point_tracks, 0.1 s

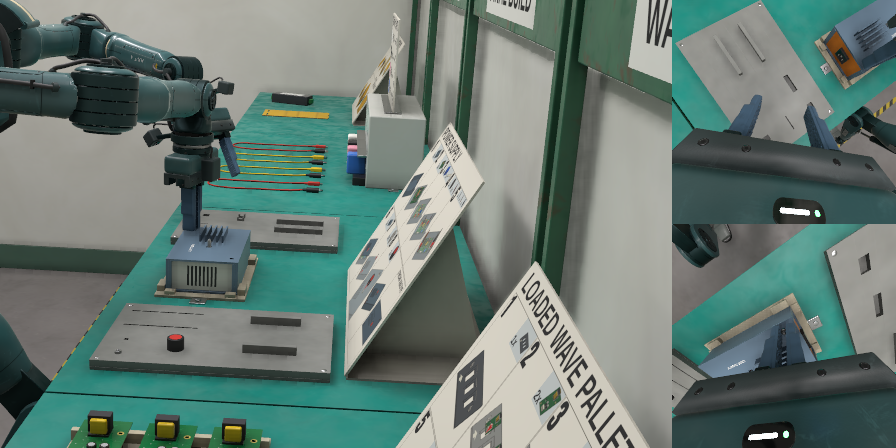R -243 -3 1576, -5 96 27, 30 -25 92, 8. L -219 -98 1760, 35 92 -17, -72 15 -67, 60. Base. Camera 508, 5 -96 -27
0: (191.2, 150.8, 1.543)
1: (186.8, 223.1, 1.563)
2: (194.2, 219.0, 1.589)
10: (197.1, 113.1, 1.780)
11: (200.7, 173.1, 1.733)
12: (235.1, 168.2, 1.787)
base: (0.000, 0.000, 0.000)

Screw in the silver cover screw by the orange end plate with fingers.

0: (191.2, 150.7, 1.543)
1: (185.6, 221.9, 1.569)
2: (195.5, 220.1, 1.583)
10: (197.0, 112.9, 1.780)
11: (200.6, 173.0, 1.733)
12: (235.0, 168.1, 1.787)
